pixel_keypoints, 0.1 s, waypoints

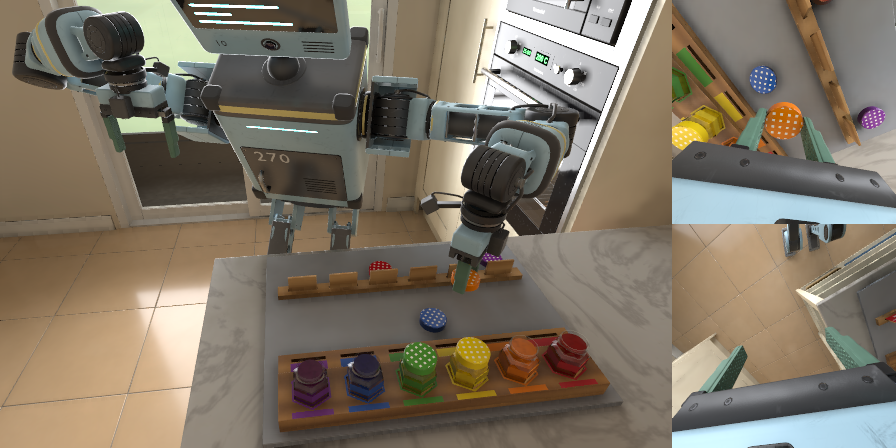R -381 -153 825, 0 82 58, 98 12 -16, 110. L 231 94 730, -1 81 58, 59 -47 66, 48. Base. Camera 608, 0 -82 -58

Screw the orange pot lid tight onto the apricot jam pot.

R294295499 L708561316675630341696674327 B500500500
